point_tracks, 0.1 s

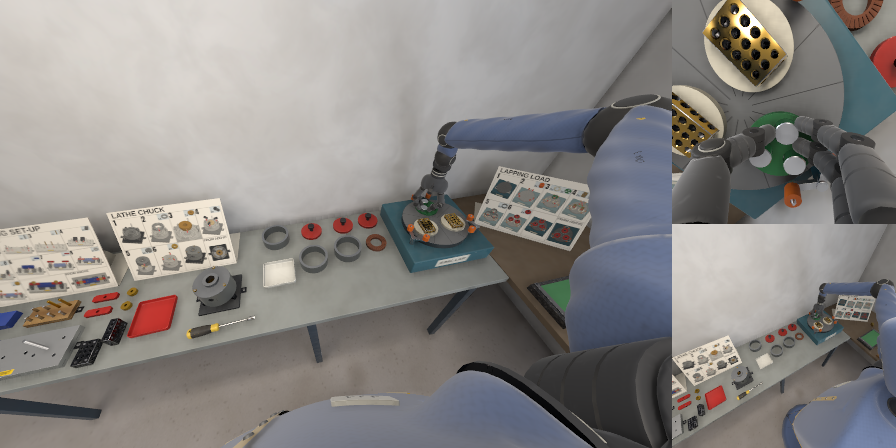R 429 -84 1073, 0 68 73, -81 -43 40, 23, tips 0 -22 176, 15 23 179, -15 22 178. Base. Head -12 46. Camera 858, 0 -69 -72
0: (432.5, 185.2, 0.986)
1: (428.8, 207.2, 1.065)
2: (420.2, 203.7, 1.082)
3: (0.000, -0.022, 0.176)
4: (0.015, 0.023, 0.179)
5: (-0.015, 0.022, 0.178)
base: (0.000, 0.000, 0.000)
head: (-0.211, 0.803)

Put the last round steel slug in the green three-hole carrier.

0: (432.6, 185.5, 0.986)
1: (429.5, 207.8, 1.064)
2: (419.7, 203.7, 1.084)
3: (0.000, -0.026, 0.175)
4: (0.015, 0.027, 0.178)
5: (-0.015, 0.026, 0.177)
head: (-0.208, 0.804)
